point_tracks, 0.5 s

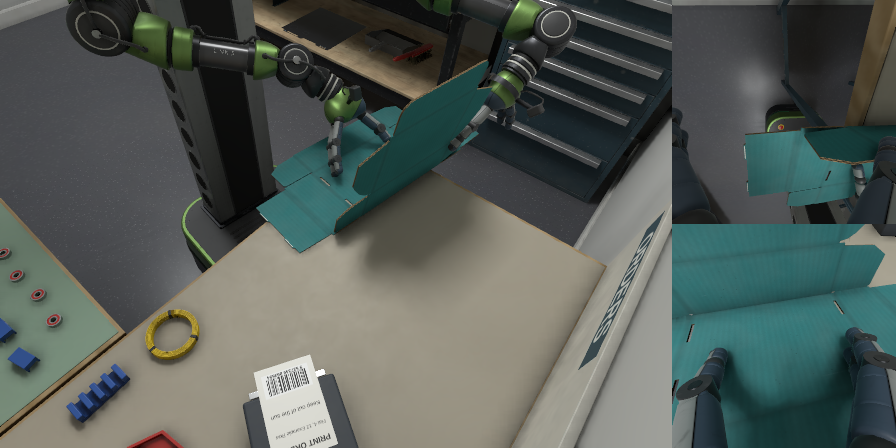R 63 -140 890, 39 92 0, -85 37 -38, 126, tips 0 -73 146, 12 74 147, -12 74 147. L 308 -185 923, -21 67 71, -74 37 -57, 126, tips 0 104 126, 12 -102 129, -12 -102 129. Base. Camera 1447, 2 -62 -78
0: (342.3, 103.4, 0.889)
1: (392.8, 145.8, 0.917)
2: (335.3, 167.2, 0.862)
3: (0.000, -0.073, 0.146)
4: (0.012, 0.074, 0.147)
5: (-0.012, 0.074, 0.147)
10: (504.2, 88.2, 0.838)
11: (457.8, 146.9, 0.882)
12: (494.7, 129.3, 0.965)
13: (0.000, 0.104, 0.126)
14: (0.012, -0.102, 0.129)
15: (-0.012, -0.102, 0.129)
base: (0.000, 0.000, 0.000)

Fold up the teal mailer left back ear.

0: (341.0, 106.7, 0.894)
1: (388.7, 150.1, 0.922)
2: (335.8, 169.5, 0.869)
3: (0.000, -0.071, 0.147)
4: (0.012, 0.073, 0.147)
5: (-0.012, 0.058, 0.151)
10: (472.4, 78.0, 0.846)
11: (435.3, 139.9, 0.910)
12: (477.7, 113.3, 0.971)
13: (0.000, 0.109, 0.121)
